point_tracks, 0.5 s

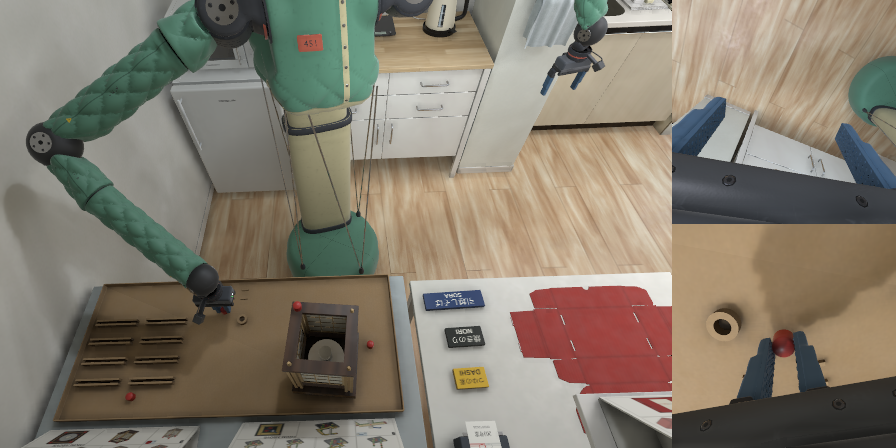R -360 272 1173, 3 57 82, -100 3 1, 20. L 805 -489 1322, 3 57 82, -97 21 -11, 110. Base. Camera 1146, -3 -57 -82
0: (210.9, 292.2, 1.075)
1: (228.7, 307.7, 1.173)
2: (216.1, 308.1, 1.173)
10: (575.1, 56.0, 1.223)
11: (541.9, 90.5, 1.314)
12: (574.4, 84.3, 1.329)
base: (0.000, 0.000, 0.000)

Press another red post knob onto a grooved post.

0: (220.8, 297.6, 0.973)
1: (236.0, 314.5, 1.071)
2: (229.1, 314.5, 1.072)
10: (575.1, 56.0, 1.224)
11: (541.9, 90.6, 1.315)
12: (574.4, 84.4, 1.329)
